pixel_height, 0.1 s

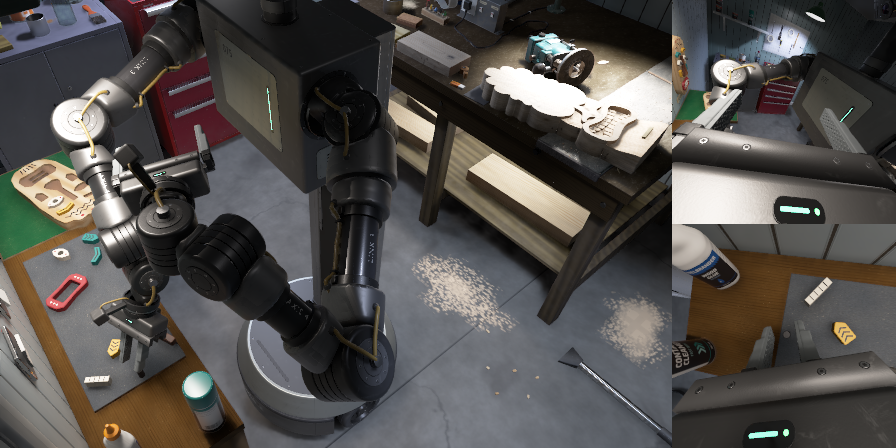R -412 979 522, -25 87 -43, -87 0 50, 30. L -264 506 629, -30 7 95, 95 -12 30, 110. Base. Camera 1056, 0 74 68, 100 0 0

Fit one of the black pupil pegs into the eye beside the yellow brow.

R134363062 L160145549 B500500500
